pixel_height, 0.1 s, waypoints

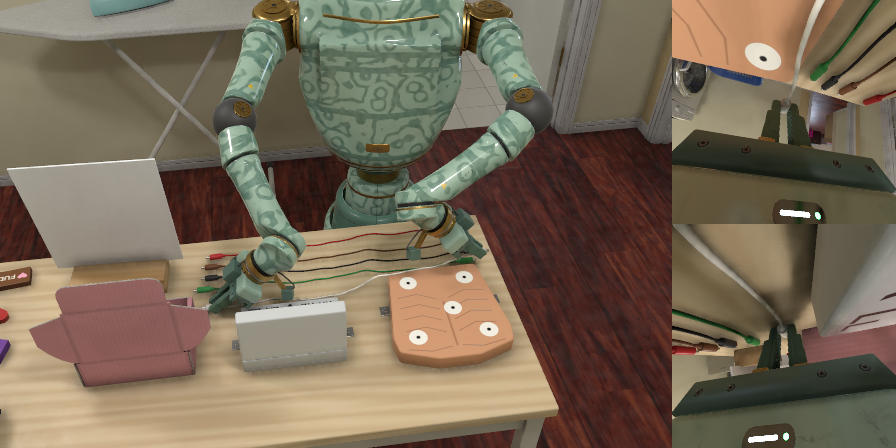R -275 1065 975, -72 69 -7, 10 1 -99, 11. L 276 1005 1064, 68 72 14, -22 1 98, 11. Base. Camera 1080, -2 66 75, 100 2 0

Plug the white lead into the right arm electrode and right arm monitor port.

R214296036500500499489 L478250085492495514489 B500500500
